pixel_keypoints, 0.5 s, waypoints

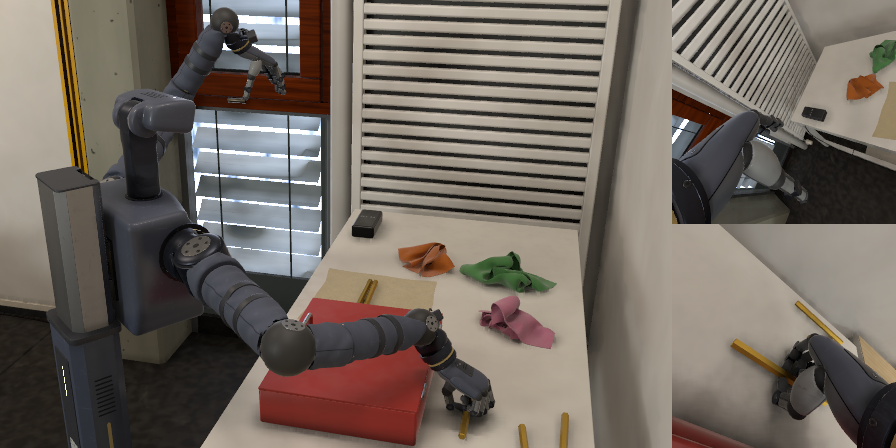R 266 385 1583, 0 93 38, 97 10 -23, 3, tips 18 32 106, 19 56 107, 6 43 72, -10 40 64, -21 39 58. L -195 -357 2139, -1 93 37, -79 22 -57, 96, tips 15 12 123, 21 -106 124, 4 -106 125, -13 -107 122, -28 -104 102. Base. Camera 1747, 0 -93 -38

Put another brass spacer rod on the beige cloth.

R634702498626777498635779499t500504499i500494498m500500495r500500495l500500496 L427237500410308500446299500 B500500501
